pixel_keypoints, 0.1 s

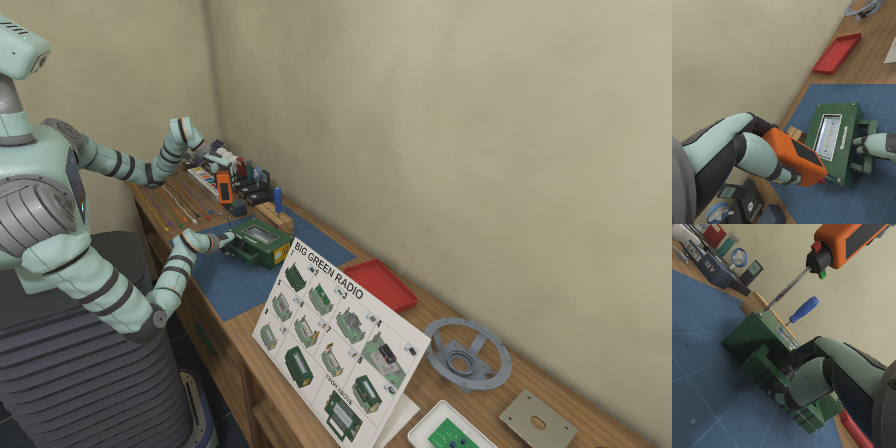R -352 93 1165, 22 62 76, 56 -71 42, 14, tips 12 25 104, 18 52 105, 4 53 105. L -378 -137 1121, -5 87 50, -94 13 -31, 36, tips 6 -17 107, 21 -65 109, 1 -67 111. Base. Camera 738, 4 -86 -51

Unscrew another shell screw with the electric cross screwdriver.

R383507500397541502402535497t501519494i499486494m500495498 L383390503382442505394440501t504466491i499512499m501516497 B500500500
